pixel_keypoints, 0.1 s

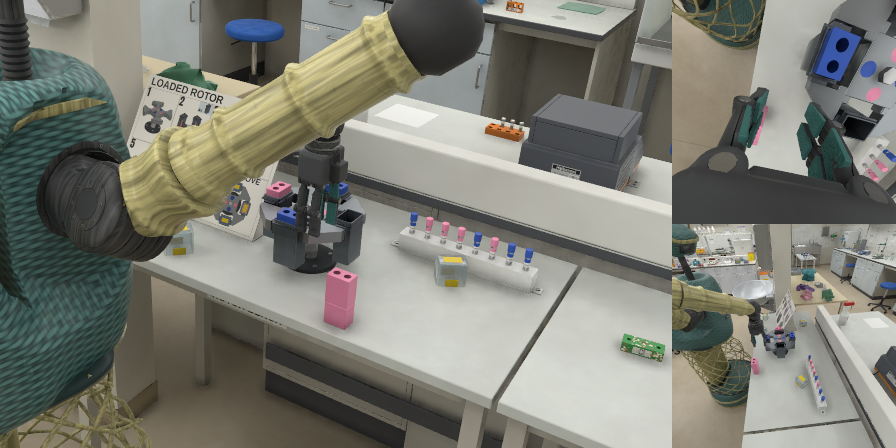R -37 -9 1526, -8 88 47, 50 -37 78, 50. Base. Camera 881, 7 -88 -46

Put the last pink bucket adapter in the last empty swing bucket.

R498434481484532481503510482 B500500500
